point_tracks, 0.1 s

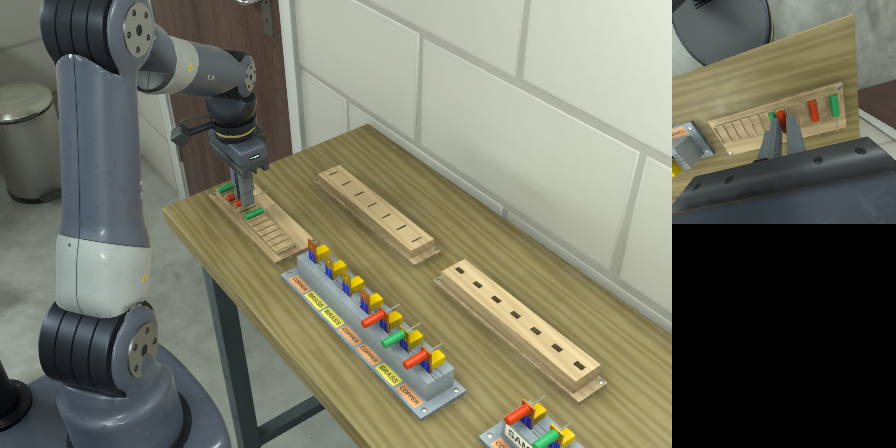R -151 -47 1310, 4 78 63, -57 -50 66, 10. Base. Camera 827, -4 -78 -62
0: (234.7, 132.7, 1.235)
1: (247.9, 198.9, 1.300)
2: (239.0, 190.3, 1.320)
base: (0.000, 0.000, 0.000)

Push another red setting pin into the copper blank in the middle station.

0: (237.6, 142.6, 1.198)
1: (249.5, 208.7, 1.266)
2: (243.4, 202.7, 1.279)
